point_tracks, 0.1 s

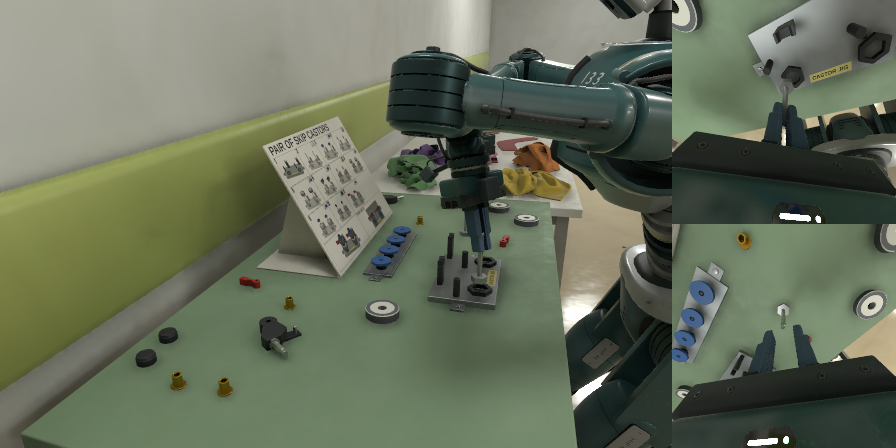R 309 -86 1156, 5 94 34, 86 -21 46, 26. L 251 35 858, 18 98 11, 83 -21 52, 7. Base. Camera 1290, -4 -94 -34
0: (470.0, 134.6, 1.115)
1: (460.1, 187.9, 1.145)
2: (474.9, 184.4, 1.166)
10: (469.7, 174.4, 0.844)
11: (485.4, 241.1, 0.865)
12: (474.8, 244.8, 0.851)
base: (0.000, 0.000, 0.000)

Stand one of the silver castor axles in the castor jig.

0: (470.0, 134.5, 1.115)
1: (460.1, 187.7, 1.145)
2: (474.9, 184.3, 1.166)
10: (470.8, 175.9, 0.854)
11: (484.5, 242.3, 0.874)
12: (476.6, 245.0, 0.863)
